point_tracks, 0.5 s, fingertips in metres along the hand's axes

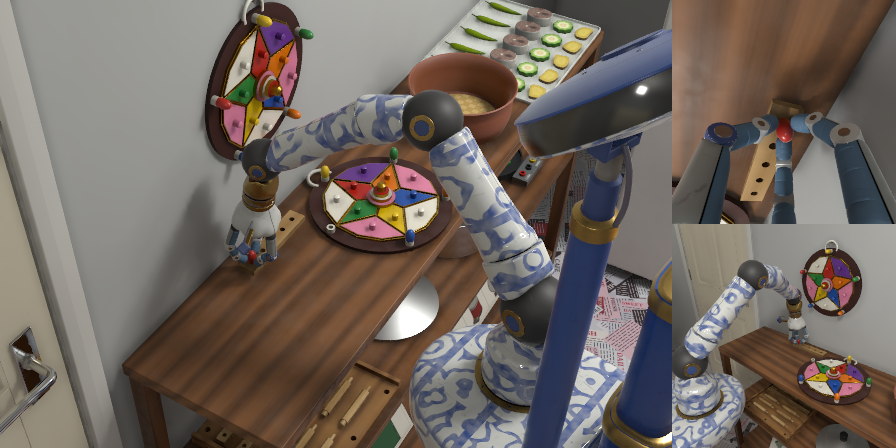R -160 60 1866, -13 68 72, -74 -55 38, 17, tips 0 -15 147, 14 9 146, -15 8 146. Base. Camera 2179, 0 -73 -68
0: (256.2, 211.1, 1.779)
1: (258.2, 259.7, 1.859)
2: (244.6, 248.8, 1.873)
3 thumb: (0.000, -0.015, 0.147)
4 index: (0.014, 0.009, 0.146)
5 middle: (-0.015, 0.008, 0.146)
base: (0.000, 0.000, 0.000)

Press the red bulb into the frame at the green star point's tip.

0: (256.2, 211.0, 1.780)
1: (255.1, 257.1, 1.862)
2: (247.7, 251.2, 1.870)
3 thumb: (0.000, -0.004, 0.142)
4 index: (0.001, 0.001, 0.139)
5 middle: (-0.002, 0.001, 0.139)
